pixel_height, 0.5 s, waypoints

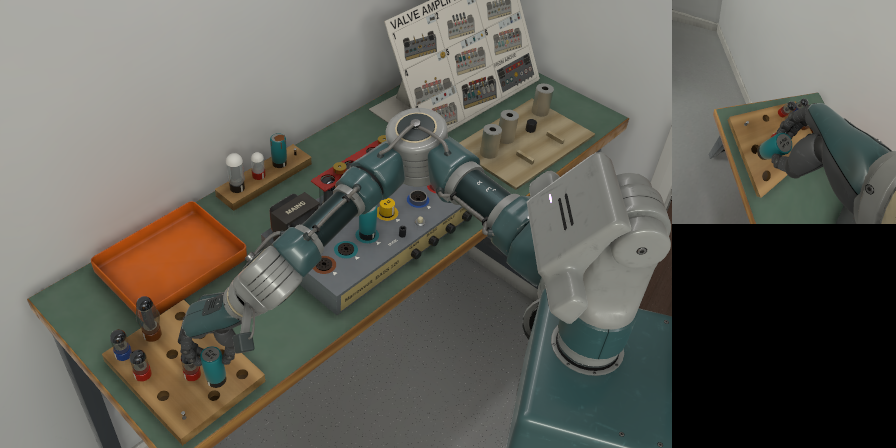R -203 1056 763, 0 100 1, -99 0 14, 27, tips 15 26 124, 24 68 125, 6 66 125, -10 42 57, -22 41 52. Base. Camera 1175, 0 70 71, 100 0 0

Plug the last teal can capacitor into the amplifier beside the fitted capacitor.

R242306164500462500485t504534487i498482494m499485493r500501499l500500500 B500500500
